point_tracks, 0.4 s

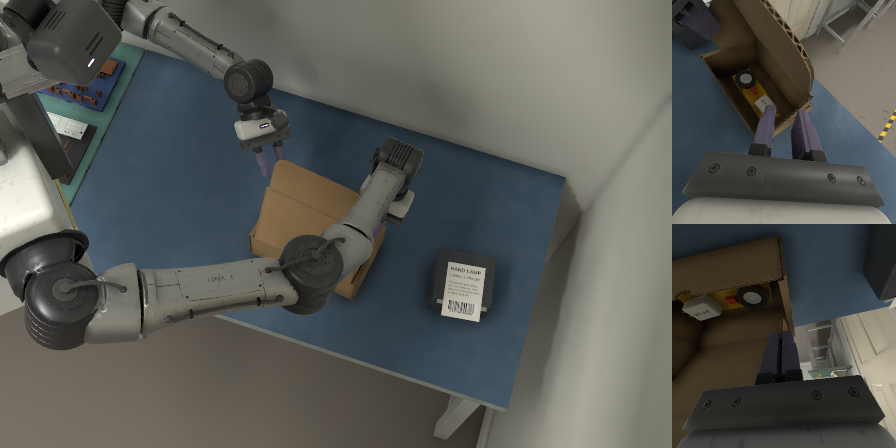R 76 7 1756, -23 70 68, 90 41 -13, 2. L -121 -109 1744, 26 93 25, -93 31 -20, 23. Base. Camera 1780, 4 -38 -92
0: (390.1, 181.6, 1.675)
1: (368.5, 224.3, 1.757)
2: (378.9, 229.0, 1.755)
10: (255.5, 106.9, 1.714)
11: (262.3, 169.9, 1.739)
12: (283.3, 163.3, 1.748)
base: (0.000, 0.000, 0.000)

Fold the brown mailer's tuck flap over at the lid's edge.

0: (390.0, 181.5, 1.675)
1: (367.9, 224.0, 1.758)
2: (379.1, 229.1, 1.755)
10: (231.5, 101.4, 1.673)
11: (256.9, 162.0, 1.687)
12: (273.1, 150.8, 1.709)
